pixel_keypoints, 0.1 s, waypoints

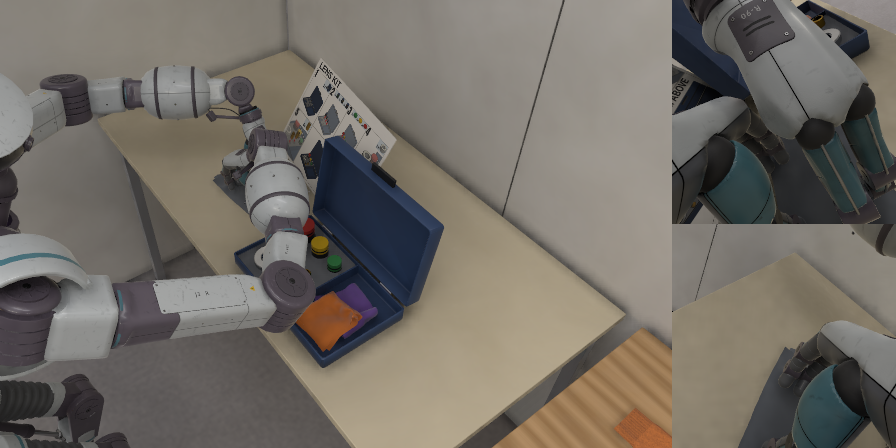R -261 -93 1798, 1 68 73, -67 -54 51, 63, tips 21 17 153, 30 100 154, 6 100 154. L -207 -130 1837, -4 72 70, -68 -53 51, 63, tips 21 -16 153, 30 -100 155, 6 -100 155. Base. Camera 1263, 2 -70 -72

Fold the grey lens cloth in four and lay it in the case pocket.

R401401501414460502398440499t500500500i500500500m500500500 L425381501419422499435441502t500500500i500500500m500500500 B500500500
